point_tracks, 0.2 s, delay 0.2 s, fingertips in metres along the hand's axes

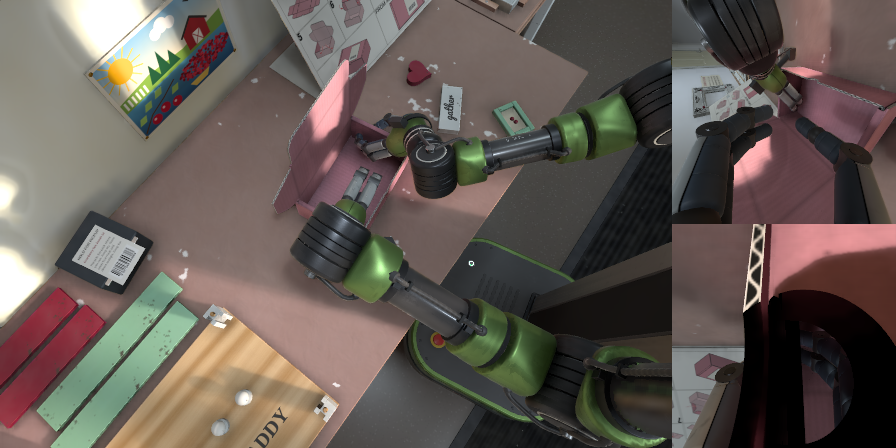R 69 -192 902, -59 -19 78, -52 83 -19, 4, tips 0 -3 144, 12 18 145, -12 18 146. L 47 -58 713, 33 -57 75, -28 70 66, 24, tips 0 21 145, 12 -20 146, -12 -20 147. Base. Camera 826, -3 -32 -95
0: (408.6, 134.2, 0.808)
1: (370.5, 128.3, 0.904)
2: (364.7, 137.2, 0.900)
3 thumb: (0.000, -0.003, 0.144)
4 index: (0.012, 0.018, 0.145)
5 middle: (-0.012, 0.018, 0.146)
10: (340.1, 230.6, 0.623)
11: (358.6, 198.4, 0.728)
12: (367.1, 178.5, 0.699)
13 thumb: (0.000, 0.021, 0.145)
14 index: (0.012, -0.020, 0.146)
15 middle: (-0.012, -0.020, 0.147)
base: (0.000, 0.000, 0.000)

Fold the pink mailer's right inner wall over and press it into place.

0: (408.0, 135.1, 0.809)
1: (369.2, 129.6, 0.904)
2: (364.5, 137.0, 0.900)
3 thumb: (0.000, 0.008, 0.138)
4 index: (0.012, 0.012, 0.143)
5 middle: (-0.012, 0.006, 0.142)
10: (338.4, 231.9, 0.624)
11: (357.2, 199.5, 0.729)
12: (365.6, 179.7, 0.700)
13 thumb: (0.000, 0.022, 0.145)
base: (-0.001, 0.001, 0.000)
